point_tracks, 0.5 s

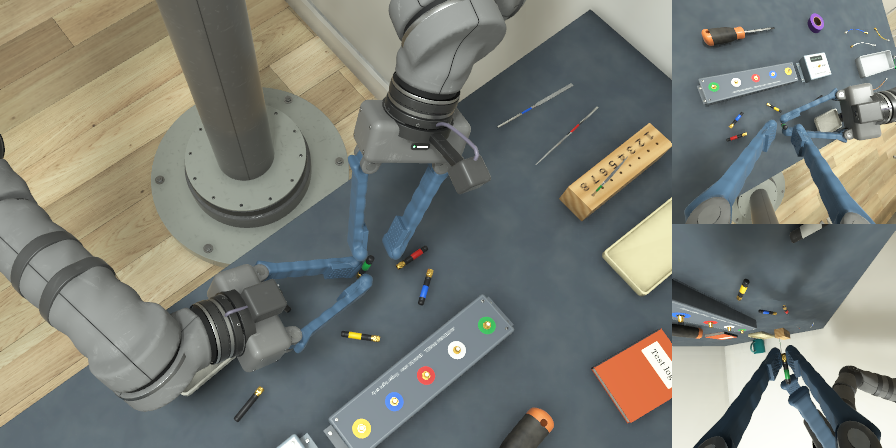R 21 61 738, 79 -25 55, -48 -81 33, 7. L 44 19 694, -20 76 62, -95 2 -32, 24. Camera 821, 0 -37 -93
0: (263.4, 310.2, 0.671)
1: (358.7, 286.2, 0.733)
2: (347.3, 266.6, 0.742)
10: (405.0, 148.3, 0.619)
11: (356.6, 241.6, 0.687)
12: (394.4, 240.4, 0.701)

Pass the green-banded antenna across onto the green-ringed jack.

0: (263.2, 310.2, 0.671)
1: (358.5, 286.1, 0.733)
2: (347.2, 266.8, 0.742)
10: (391.8, 173.3, 0.633)
11: (349.1, 261.1, 0.704)
12: (386.7, 258.8, 0.716)
